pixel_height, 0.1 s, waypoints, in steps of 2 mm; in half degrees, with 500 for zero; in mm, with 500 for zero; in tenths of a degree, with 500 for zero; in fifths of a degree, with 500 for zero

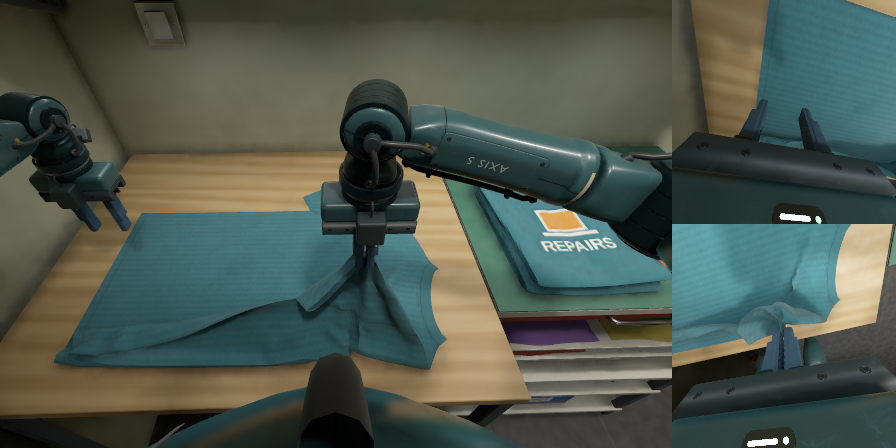R 40 366 288, 1 100 0, 100 -1 1, 4. L -415 431 420, 0 100 0, 100 0 2, 45. Base. Head 0 46. Camera 1362, 0 72 70, 100 0 0

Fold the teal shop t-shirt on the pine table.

R370272498500500500496 L108223465499500500500 B526506500 E500501
